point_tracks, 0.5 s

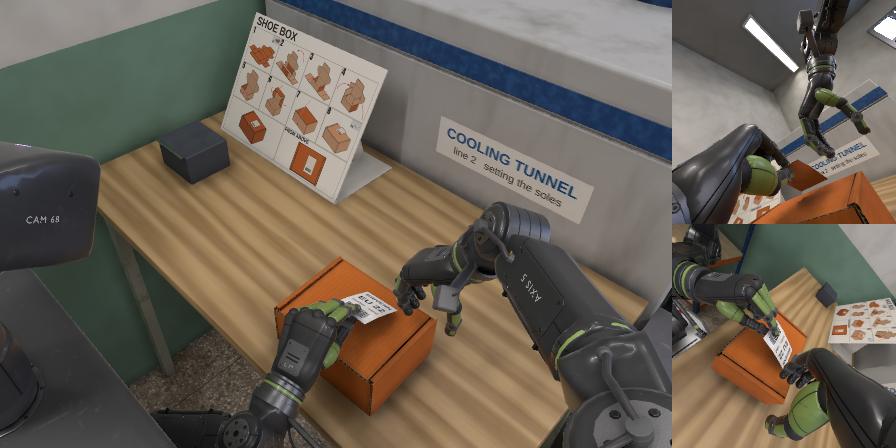R 133 132 783, 13 76 64, -73 -36 58, 53, tips 15 12 125, 21 80 125, 4 80 126, -12 80 122, -28 84 109. L 24 132 795, 56 -29 77, -9 91 41, 0, tips 15 -43 124, 16 -54 125, 7 -46 63, -10 -43 56, -22 -42 51. Base. Camera 770, 0 -74 -67
0: (426.2, 254.3, 0.706)
1: (449.7, 326.9, 0.761)
2: (407.5, 303.6, 0.804)
3: (0.015, 0.012, 0.125)
4: (0.021, 0.080, 0.125)
5: (0.004, 0.080, 0.126)
6: (-0.012, 0.080, 0.122)
7: (-0.028, 0.084, 0.109)
10: (301.1, 352.6, 0.702)
11: (350.9, 319.3, 0.799)
12: (352.3, 307.7, 0.791)
13: (0.015, -0.043, 0.124)
14: (0.016, -0.054, 0.125)
15: (0.007, -0.046, 0.063)
16: (-0.010, -0.043, 0.056)
17: (-0.022, -0.042, 0.051)
base: (0.000, 0.000, 0.000)

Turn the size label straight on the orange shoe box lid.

0: (387.6, 246.4, 0.752)
1: (408.9, 313.5, 0.811)
2: (377.4, 295.6, 0.846)
3: (0.015, 0.022, 0.124)
4: (0.021, 0.073, 0.124)
5: (0.004, 0.076, 0.125)
6: (-0.012, 0.078, 0.122)
7: (-0.028, 0.080, 0.109)
10: (301.7, 362.8, 0.717)
11: (350.7, 327.7, 0.813)
12: (352.0, 316.5, 0.805)
13: (0.016, -0.053, 0.120)
14: (0.018, -0.043, 0.121)
16: (-0.011, -0.043, 0.056)
17: (-0.022, -0.042, 0.050)
